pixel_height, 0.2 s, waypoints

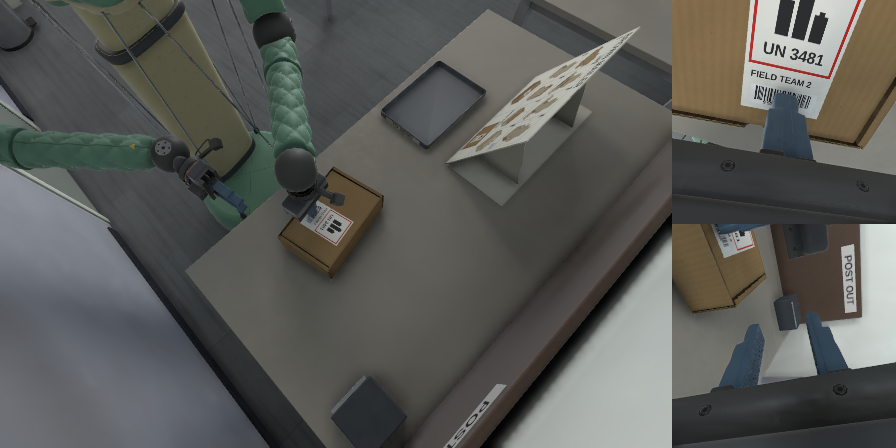R -297 756 362, 80 21 -56, 17 -98 -12, 40. L -136 834 368, 0 100 0, -58 0 -81, 0. Base. Camera 929, -8 93 37, 100 9 0

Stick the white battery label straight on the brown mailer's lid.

R239203173 L312213087500500500500 B500500500
